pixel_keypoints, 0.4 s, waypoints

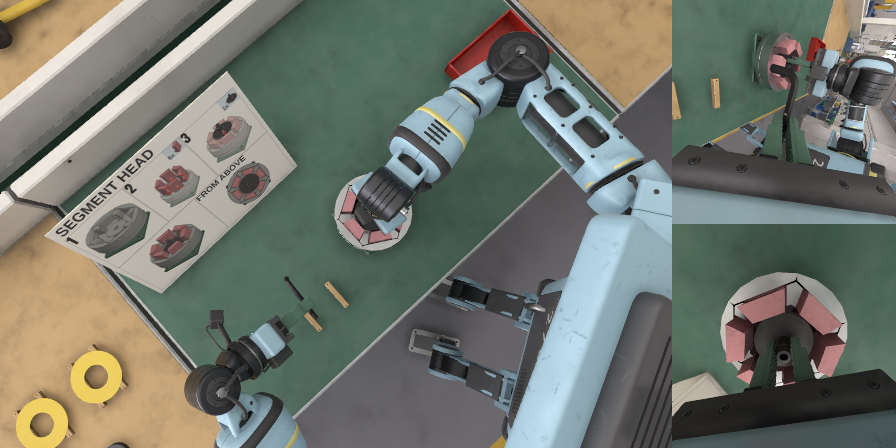R 79 -28 958, -1 10 99, 58 81 -8, 19. L -54 146 819, 65 -51 56, 41 -39 -83, 7. Base. Camera 1042, 0 -10 -99

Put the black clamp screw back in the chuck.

R543465485530462488545493486 L434661512486599514482603507 B500500500
